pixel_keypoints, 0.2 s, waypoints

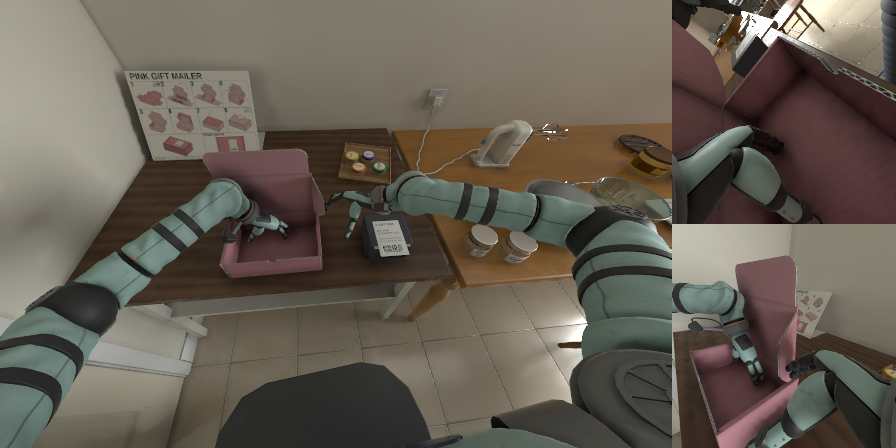R -2 -8 562, -58 71 40, -54 -71 46, 81, tips 12 -11 103, 16 91 103, 3 89 105. L -201 41 662, -26 57 78, -92 10 -38, 81, tips 13 10 103, 17 -89 104, 4 -88 105. Base. Head -11 43. Camera 580, 3 -61 -79

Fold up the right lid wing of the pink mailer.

R521441497503519501480476491t500500500i502496501m500500500 L435486515414525508449519511t500500500i501500500m500487498 B500500500 E500500
